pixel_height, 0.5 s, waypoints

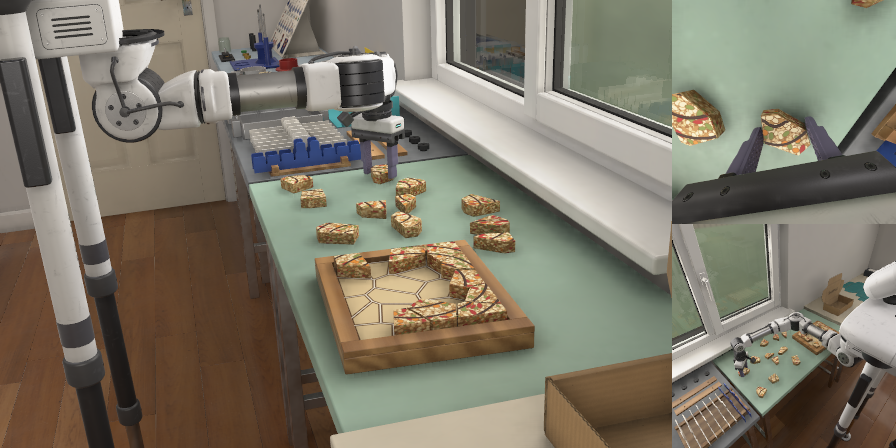R 61 520 1632, 0 100 0, -75 1 66, 58. Base. Camera 542, -3 37 93, 100 7 0

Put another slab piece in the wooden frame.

R379161041501500501496
